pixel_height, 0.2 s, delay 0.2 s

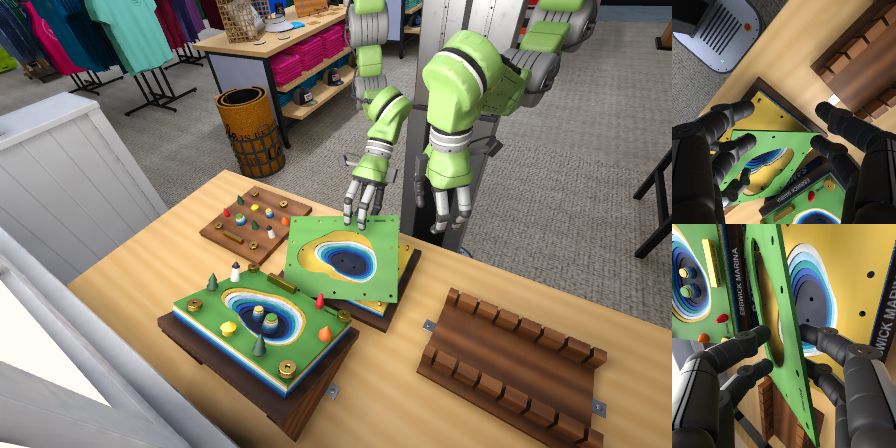R 3 487 481, -33 75 -58, 36 67 65, 22, tips 18 -19 147, 18 19 147, -18 19 147, -18 -19 146. L 152 408 415, 2 100 2, 17 2 -98, 55, tips 18 36 146, 18 -35 147, -18 -35 147, -18 35 146. Base. Camera 622, -7 71 70, 100 10 0

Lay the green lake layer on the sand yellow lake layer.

R358221135500500500501t500500501i500500500m500499500r500500501 L419225197505457494505t500502500i500498500m500498500r500502500 B500500500
